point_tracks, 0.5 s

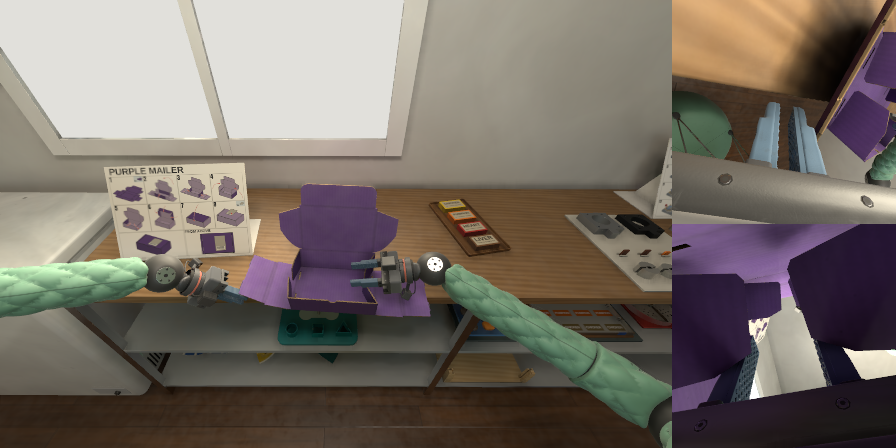R 54 140 741, -97 11 20, -8 66 -75, 50. L -265 207 744, 67 44 60, 70 -64 -31, 10. Base. Head 0 40. Camera 1480, 0 -76 -65
0: (398.4, 270.0, 0.717)
1: (354.6, 263.5, 0.767)
2: (354.0, 283.5, 0.715)
10: (198.4, 283.7, 0.673)
11: (243.5, 293.9, 0.740)
12: (237.1, 299.9, 0.749)
base: (0.000, 0.000, 0.000)
head: (-0.001, 0.699)

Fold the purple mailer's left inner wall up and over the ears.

0: (398.6, 271.6, 0.722)
1: (355.1, 264.8, 0.772)
2: (354.5, 284.9, 0.718)
10: (212.7, 245.9, 0.687)
11: (258.7, 262.6, 0.740)
12: (238.5, 275.1, 0.767)
head: (0.002, 0.699)
